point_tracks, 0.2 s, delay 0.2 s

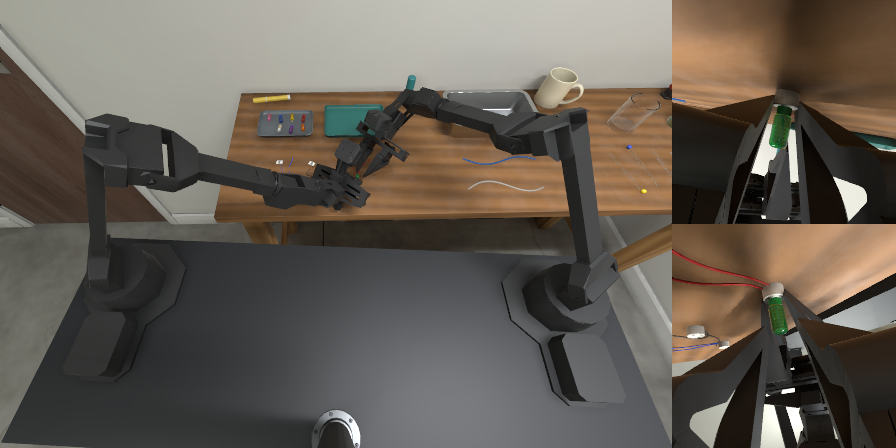R 68 -139 770, -55 79 28, 70 62 -36, 22. L 54 -115 788, 49 -25 84, -80 -52 31, 16. Camera 640, 0 -50 -86
0: (388.4, 129.9, 0.736)
1: (355.2, 165.7, 0.777)
2: (367.0, 174.5, 0.762)
10: (333.2, 186.6, 0.687)
11: (349.6, 177.1, 0.793)
12: (360.6, 183.5, 0.782)

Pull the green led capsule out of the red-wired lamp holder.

0: (387.9, 131.1, 0.738)
1: (354.9, 166.8, 0.779)
2: (366.6, 175.6, 0.764)
10: (333.2, 186.6, 0.687)
11: (351.1, 177.9, 0.792)
12: (359.1, 182.6, 0.784)
